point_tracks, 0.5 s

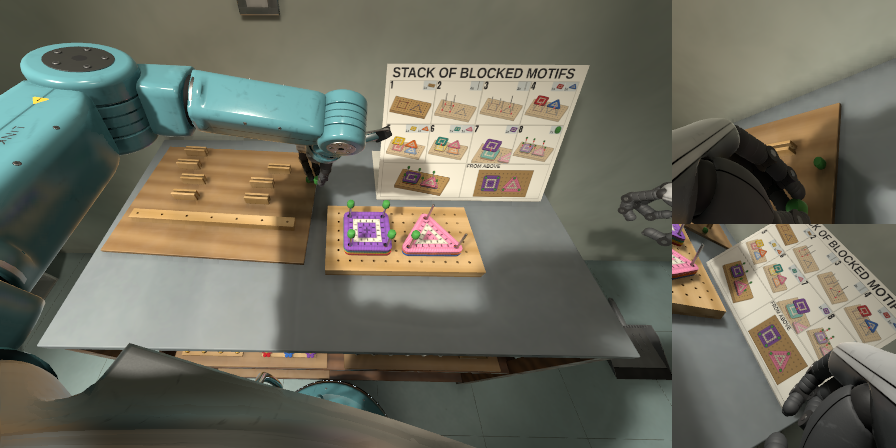R 551 5 482, -7 48 87, -50 -77 39, 9, tips 18 30 107, 18 64 107, 7 43 74. L -41 -102 572, 0 57 82, 59 66 -46, 8, tips 16 -35 124, 24 -58 125, 7 -57 125. Base. Head 14 55. Camera 519, 0 -57 -82
0: (721.0, 186.6, 0.377)
1: (640.4, 232.2, 0.476)
2: (625.4, 219.8, 0.488)
3: (0.018, 0.030, 0.107)
4: (0.018, 0.064, 0.107)
5: (0.007, 0.043, 0.074)
10: (312.7, 129.0, 0.473)
11: (319.9, 180.1, 0.565)
12: (312.8, 172.7, 0.578)
13: (0.016, -0.035, 0.124)
14: (0.024, -0.058, 0.125)
15: (0.007, -0.057, 0.125)
base: (0.000, 0.000, 0.000)
head: (0.244, 0.960)

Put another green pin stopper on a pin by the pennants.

0: (720.9, 186.5, 0.377)
1: (640.3, 232.1, 0.476)
2: (625.2, 219.7, 0.488)
3: (0.018, 0.029, 0.107)
5: (0.007, 0.044, 0.073)
10: (352.9, 125.8, 0.447)
11: (351.1, 179.3, 0.540)
12: (348.4, 172.7, 0.551)
13: (0.016, -0.043, 0.122)
14: (0.023, -0.054, 0.124)
15: (0.006, -0.054, 0.123)
head: (0.243, 0.960)
